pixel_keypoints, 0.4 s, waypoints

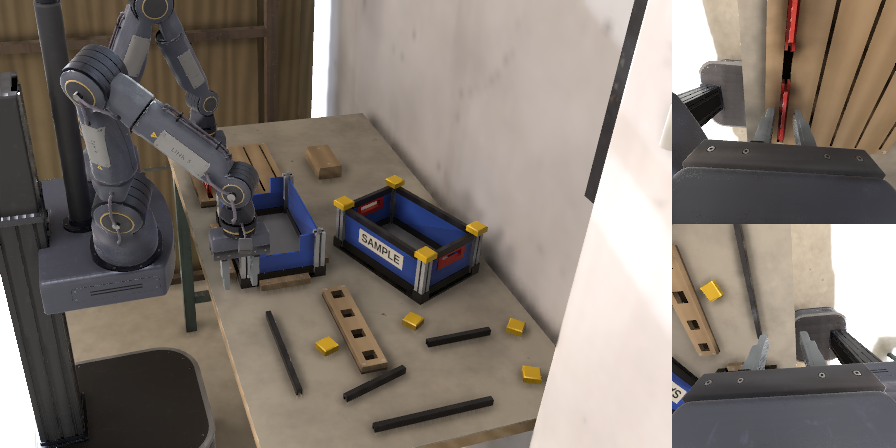R -192 114 1540, -5 84 55, -95 14 -30, 45. L -360 -138 2120, -5 84 55, 95 -14 29, 26. Base. Camera 1086, 4 -84 -54

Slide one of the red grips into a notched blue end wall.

R403509500 L368366500373424498367425502 B500500500
